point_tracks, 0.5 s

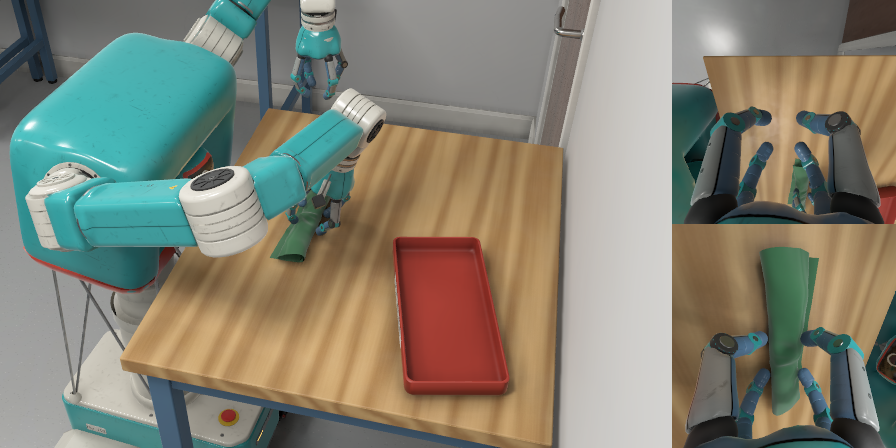R -40 -16 1328, -33 67 66, -47 -73 50, 51, tips 0 -33 123, 33 0 123, 0 32 123, -33 0 123. L -31 -258 1488, 1 77 63, 86 -33 40, 41, tips 0 27 123, 27 0 123, 0 -27 123, -27 0 123. Camera 856, 1 -77 -64
0: (334.7, 162.2, 1.248)
1: (320.7, 229.3, 1.310)
2: (301.5, 198.7, 1.346)
3: (0.000, -0.033, 0.123)
4: (0.033, 0.000, 0.123)
5: (0.000, 0.032, 0.123)
6: (-0.033, 0.000, 0.123)
10: (317.3, 26.9, 1.412)
11: (332.4, 82.0, 1.500)
12: (304.6, 90.5, 1.476)
13: (0.000, 0.027, 0.123)
14: (0.027, 0.000, 0.123)
15: (0.000, -0.027, 0.123)
16: (-0.027, 0.000, 0.123)

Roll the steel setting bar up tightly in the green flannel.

0: (329.9, 164.1, 1.252)
1: (311.6, 223.5, 1.322)
2: (301.7, 207.6, 1.340)
3: (0.000, -0.022, 0.123)
4: (0.017, 0.000, 0.123)
5: (0.000, 0.016, 0.123)
6: (-0.019, 0.000, 0.123)
10: (317.2, 26.9, 1.412)
11: (332.2, 82.0, 1.500)
12: (304.5, 90.4, 1.476)
16: (-0.028, 0.000, 0.123)
